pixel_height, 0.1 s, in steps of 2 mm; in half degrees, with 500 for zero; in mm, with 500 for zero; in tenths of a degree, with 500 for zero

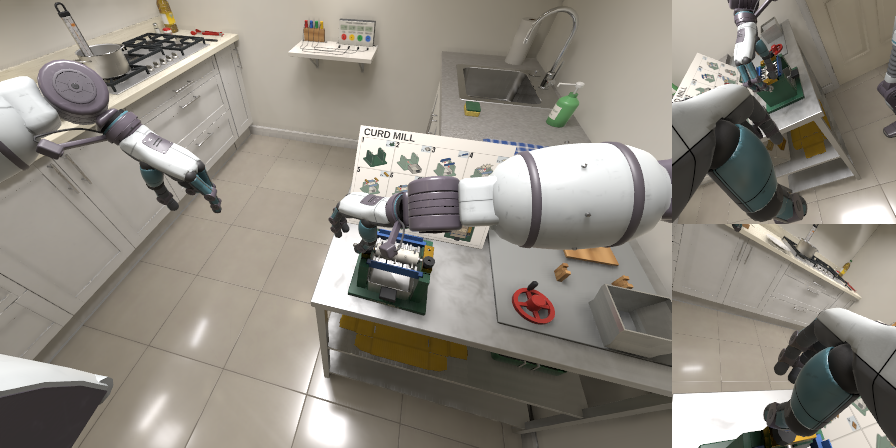R 35 505 407, -13 98 12, -68 -18 71, 39, tips 25 27 154, 34 86 155, 9 86 154. L -308 414 423, 0 100 1, -100 0 7, 50, tips 21 -9 153, 21 -106 155, 9 -54 92. Base. Camera 1546, 0 75 66, 100 0 0

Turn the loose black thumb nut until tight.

R355230521500498500497t496504499i500500500 L193204566500500500501t500500500i500500500m500500500 B500500500
